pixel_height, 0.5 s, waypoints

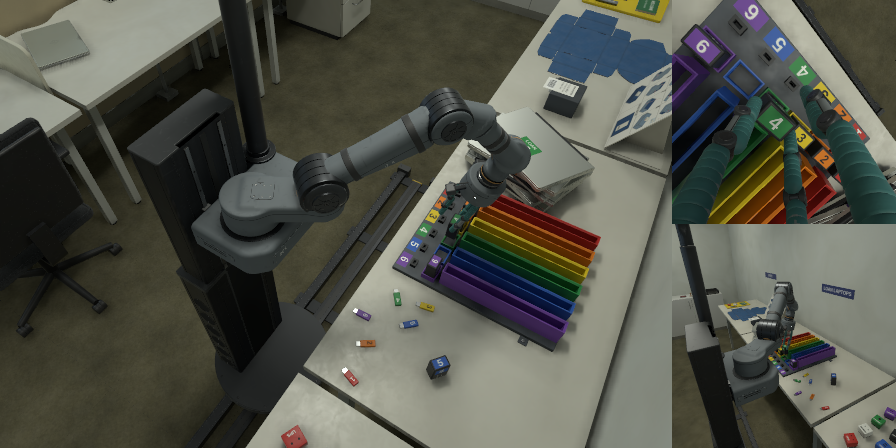R 330 1056 833, -23 96 14, -81 -27 52, 52. Base. Camera 1192, 0 79 61, 100 0 0

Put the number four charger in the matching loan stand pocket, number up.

R450220107500500499461 B500500500
